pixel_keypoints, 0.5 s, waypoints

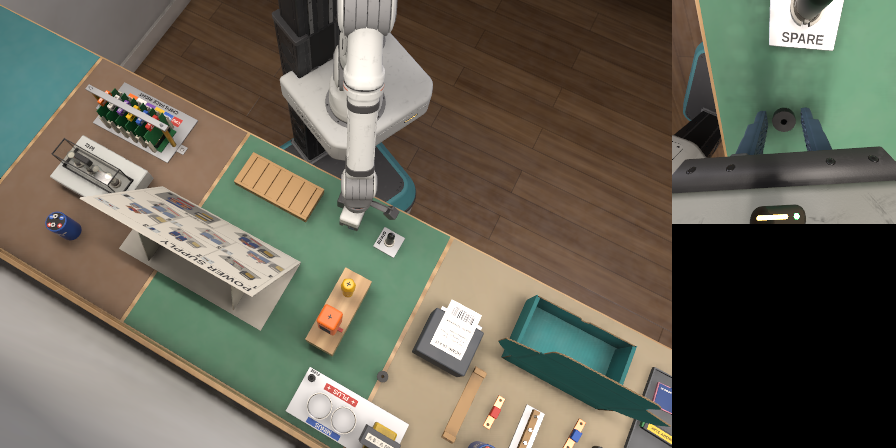R 50 -16 1316, 0 32 95, -37 88 -29, 39. Base. Camera 2080, 0 -31 -95

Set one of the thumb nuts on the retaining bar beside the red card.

R520464502519484497517494506 B500500500
